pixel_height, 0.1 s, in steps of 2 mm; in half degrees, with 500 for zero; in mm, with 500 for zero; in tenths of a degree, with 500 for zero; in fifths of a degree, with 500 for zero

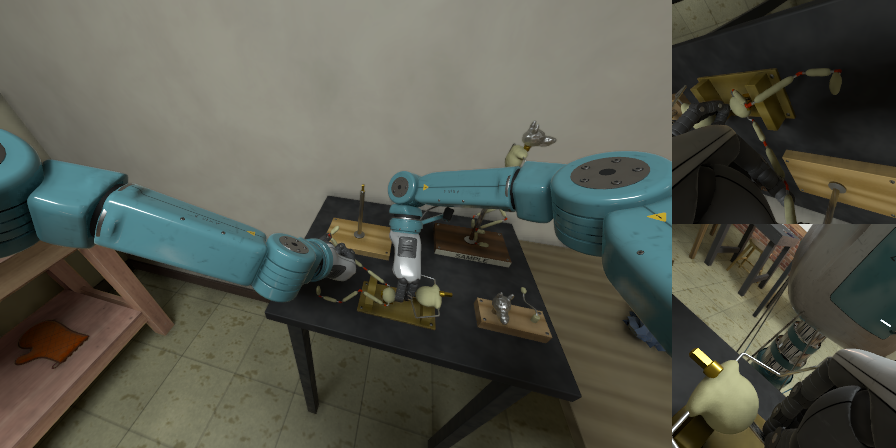R 149 466 325, 4 100 -4, -23 -3 -97, 0, tips 15 46 124, 21 54 126, 4 53 125. L 1 375 387, 2 22 98, -73 -67 16, 11, tips 19 -28 125, 15 -64 125, 7 -43 68. Base. Head -6 40. Camera 1377, 0 64 77, 100 0 0

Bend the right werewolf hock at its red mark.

R403293453500500500500t502504499i499494498m500498500 L337242501503500519489t494489497i502509497m500500497 E501500
